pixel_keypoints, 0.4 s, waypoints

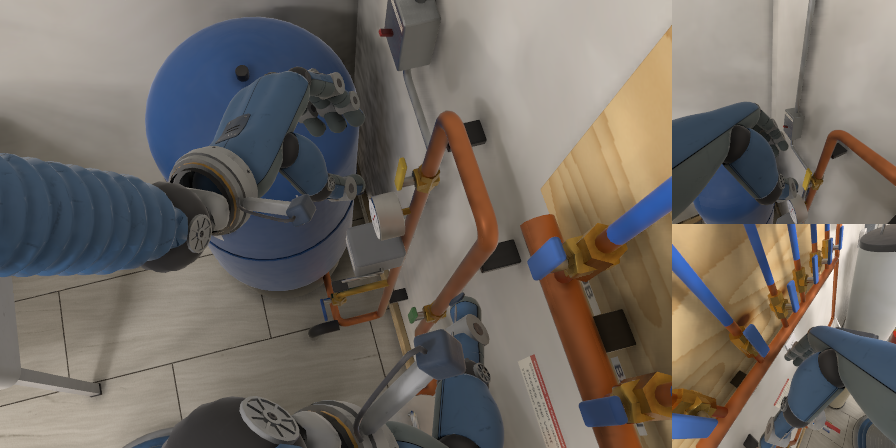R 160 158 577, 43 -30 85, 54 84 3, 154, tips 26 -17 196, 37 167 199, 7 168 200, -22 168 194. L 14 -95 842, 57 16 80, 7 97 -25, 64, tips 27 -30 198, 37 -120 199, 7 -120 200, -22 -121 194. Camera 2066, 0 -32 -95

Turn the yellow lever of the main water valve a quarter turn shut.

R650882500629644500734876500 L477353525534431524530355520t500493501i500508501m500507500r500507500
